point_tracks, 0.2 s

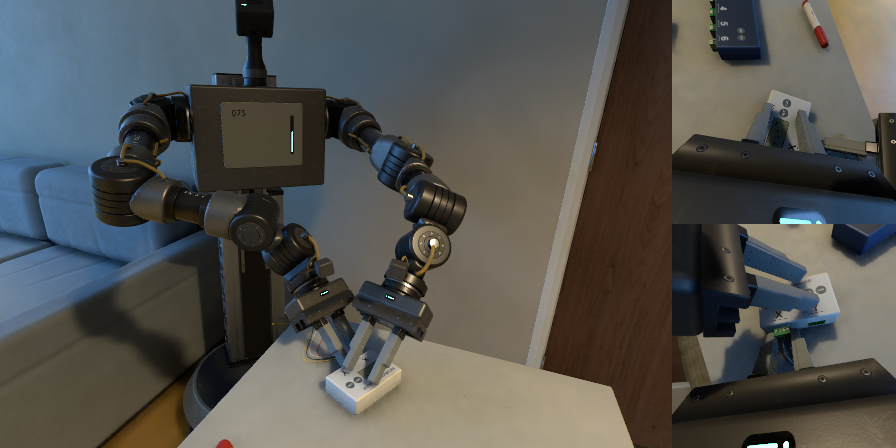R 23 215 638, 51 81 -27, -71 21 -68, 19. L 40 210 571, -49 81 -33, -77 -22 59, 34. Camera 428, 3 -95 -33
0: (312.7, 291.2, 0.671)
1: (357.2, 349.4, 0.651)
2: (340.7, 360.1, 0.625)
10: (397.7, 295.4, 0.610)
11: (347.3, 358.9, 0.588)
12: (377.6, 375.4, 0.555)

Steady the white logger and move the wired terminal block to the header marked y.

0: (312.9, 291.7, 0.671)
1: (352.7, 353.1, 0.644)
2: (343.9, 358.5, 0.630)
10: (396.4, 306.1, 0.617)
11: (347.7, 370.0, 0.598)
12: (377.5, 387.0, 0.565)
